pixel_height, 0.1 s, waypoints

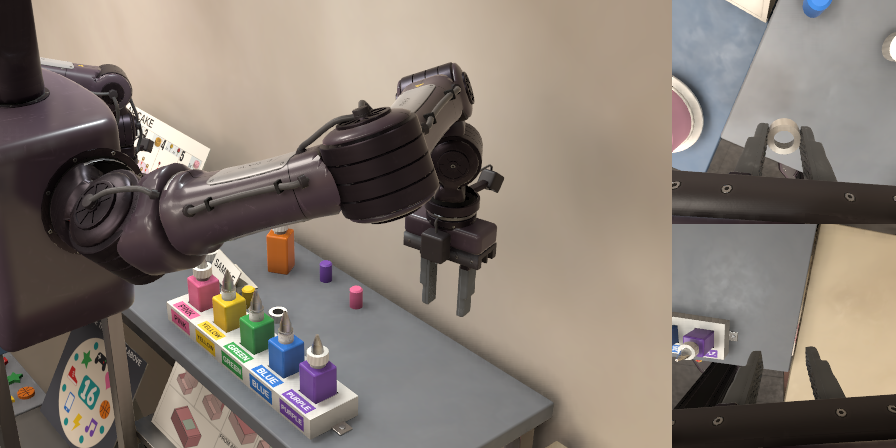R 143 673 1083, 0 100 0, 79 0 -61, 42. L -400 849 1616, 0 100 0, 87 0 -49, 30. Base. Camera 920, 0 46 89, 100 0 0

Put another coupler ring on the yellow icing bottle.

R445298247500500500500 L127224086500500500494 B500500500
